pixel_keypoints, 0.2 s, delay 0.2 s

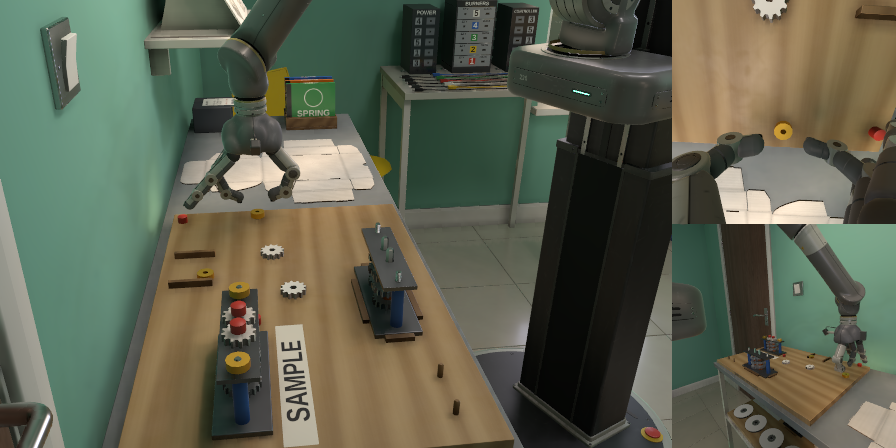R -157 -49 1257, 0 90 43, -99 6 -12, 46, tips 0 -36 158, 30 125 157, 0 34 160, -30 116 165. Base. Camera 555, 0 -90 -43

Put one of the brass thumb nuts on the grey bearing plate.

R417385505434470504406472505t500509500i500500500m500495500r500509492 B500500500
